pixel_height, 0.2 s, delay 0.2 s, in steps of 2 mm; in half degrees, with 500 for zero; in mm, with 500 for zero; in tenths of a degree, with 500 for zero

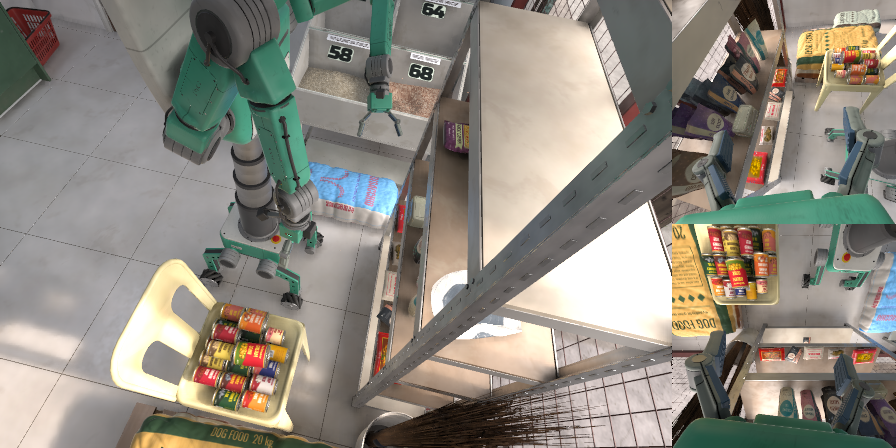R -29 836 461, 0 100 0, 42 0 91, 114. L 222 826 879, 8 62 -78, -99 0 -10, 116. Base. Camera 1844, 8 84 54, 100 -9 0

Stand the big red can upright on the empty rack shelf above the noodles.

R289261483500536500480 L379135509500500500501 B500500500
